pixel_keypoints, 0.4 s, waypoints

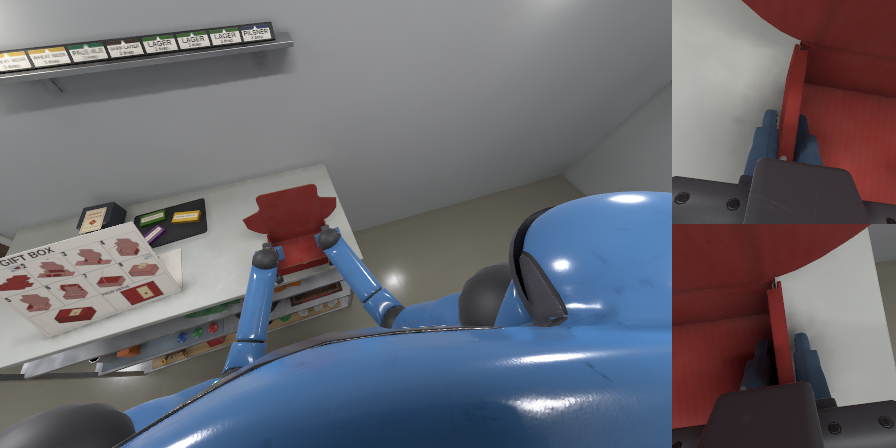R -35 48 941, -7 -1 100, 94 -33 6, 21. L -255 111 896, -19 -1 98, 96 -22 18, 14. Base. Head -17 58. Camera 846, 0 -54 -84

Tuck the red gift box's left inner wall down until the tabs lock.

R493521510487519509495514509 L435549517441540514433543514 B500500500
